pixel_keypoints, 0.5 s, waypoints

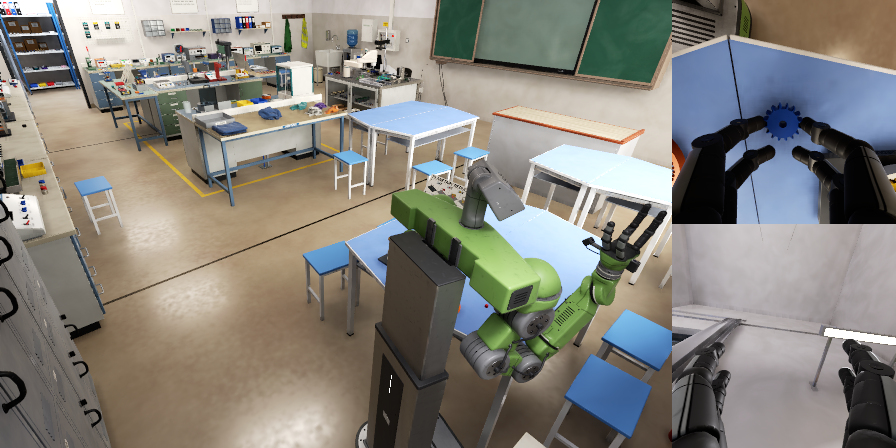R 747 -8 932, -4 -79 -61, -89 31 -35, 126, tips 18 -74 147, 18 74 147, -18 74 147, -18 -74 147. L 349 283 1864, -1 86 51, -57 -43 70, 38, tips 18 25 147, 18 -29 147, -18 -18 144, -18 18 144. Base. Camera 1233, 0 -86 -51

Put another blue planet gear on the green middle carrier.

R777547500814481500779508500t500500500i500500500m500500500r500500500 L567539503561567496569570510t500492498i500512497m500501499r500499499 B500500500
